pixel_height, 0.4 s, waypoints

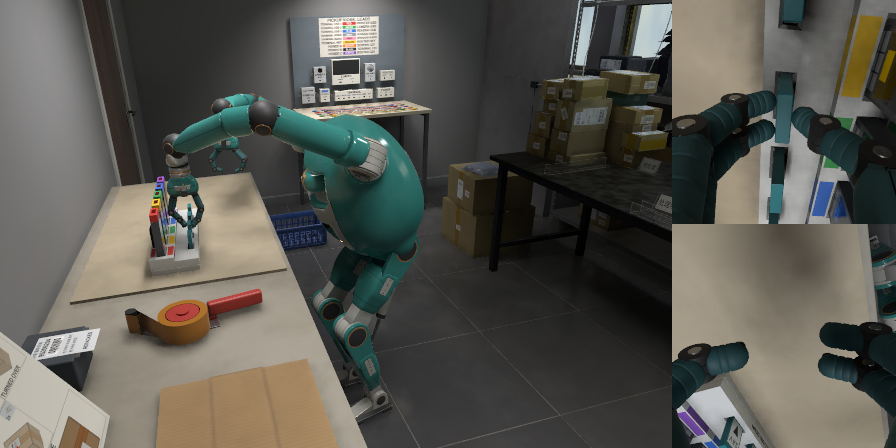R -415 498 1735, -1 100 -1, 100 1 -1, 44, tips 0 -32 130, 12 30 131, -12 30 131. L -470 543 1367, 2 100 -1, -95 1 -30, 11, tips 0 14 145, 12 -13 146, -12 -14 146. Base. Camera 637, -1 38 92, 100 3 0

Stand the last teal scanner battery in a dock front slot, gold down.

R228172140500500500501t500500500i500500500m500500500 L186208137500501500507t500503500i500497500m500497500 B500500500
